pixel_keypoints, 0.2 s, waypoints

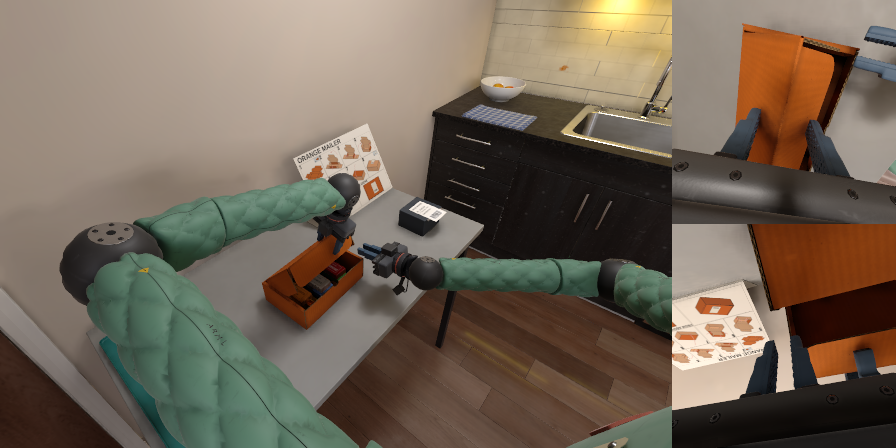R 85 77 1035, -73 -26 64, -67 46 -58, 16. L -21 56 983, -18 65 74, 73 59 -34, 52. Base. Camera 816, -4 -79 -61

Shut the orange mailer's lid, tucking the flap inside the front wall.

R575546520546522520537533516 L503492501501542507485520500 B500500501
